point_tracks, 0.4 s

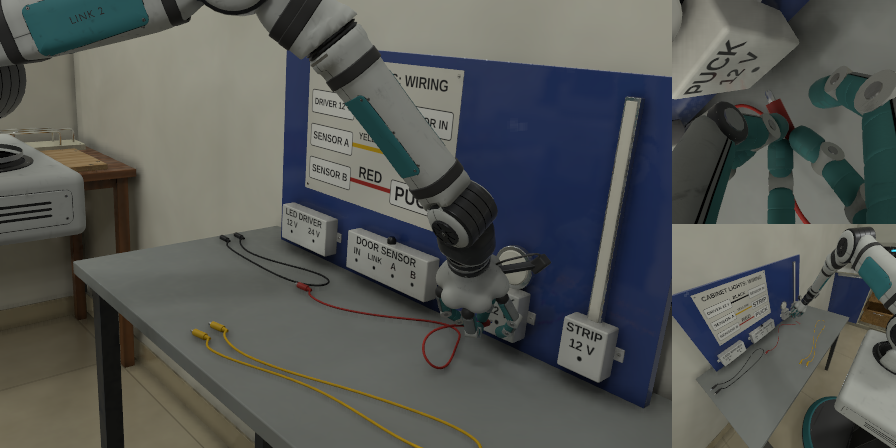R 221 150 1041, 23 65 72, -77 58 -27, 5, tips 0 -9 144, 37 -11 147, 8 8 145, -8 7 144, -27 -9 146. Base. Camera 1301, 5 -96 -29
0: (469.9, 273.2, 0.954)
1: (482.1, 313.8, 1.045)
2: (470.8, 323.6, 1.038)
3: (0.000, -0.009, 0.144)
4: (0.037, -0.011, 0.147)
5: (0.008, 0.008, 0.145)
6: (-0.008, 0.007, 0.144)
7: (-0.027, -0.009, 0.146)
base: (0.000, 0.000, 0.000)

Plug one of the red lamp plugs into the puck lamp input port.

0: (470.3, 272.5, 0.956)
1: (480.7, 314.2, 1.046)
2: (471.7, 322.1, 1.040)
3: (0.000, -0.008, 0.144)
5: (0.005, 0.007, 0.143)
6: (-0.005, 0.007, 0.142)
7: (-0.027, -0.008, 0.146)
